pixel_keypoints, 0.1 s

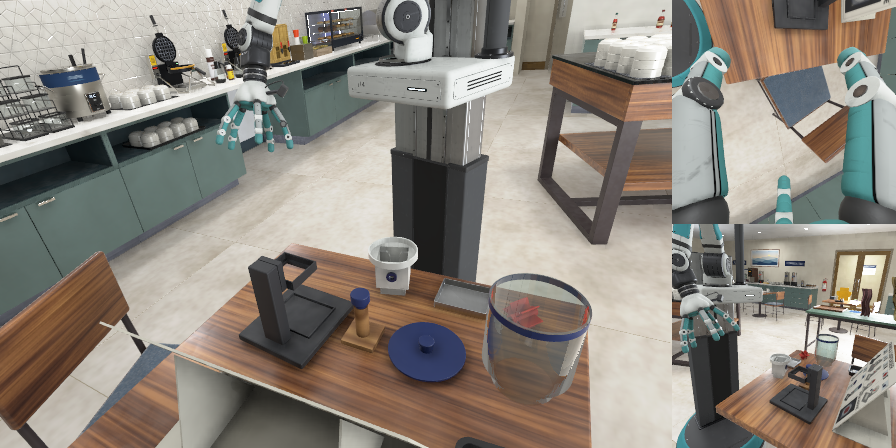R -208 -207 985, -2 100 7, -100 -2 0, 158, tips 0 -90 147, 85 -28 147, 53 73 147, -53 73 147, -85 -28 147. Base. Camera 1347, -10 -87 -48

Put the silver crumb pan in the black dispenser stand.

R419306499
